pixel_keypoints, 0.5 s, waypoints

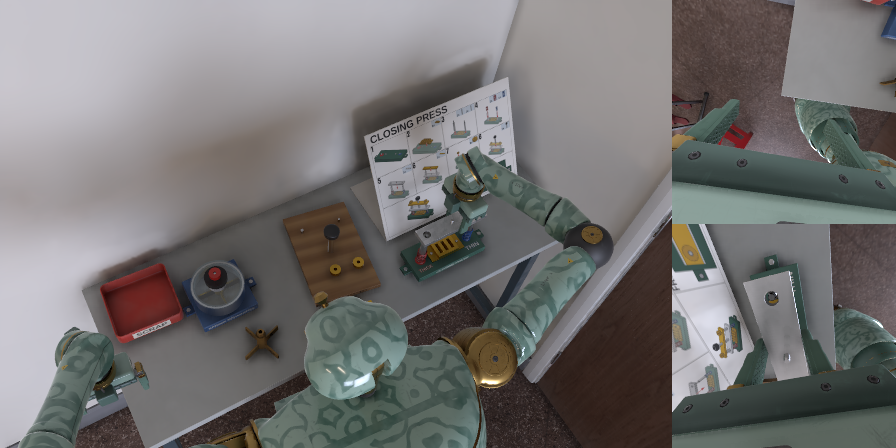R 290 -9 1686, -3 53 84, 48 75 -45, 43. L -425 327 1346, -4 53 85, 91 -34 25, 110. Base. Camera 1559, 3 -53 -85

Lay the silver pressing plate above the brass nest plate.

R628457510612487508624511511 L263721500 B500500500
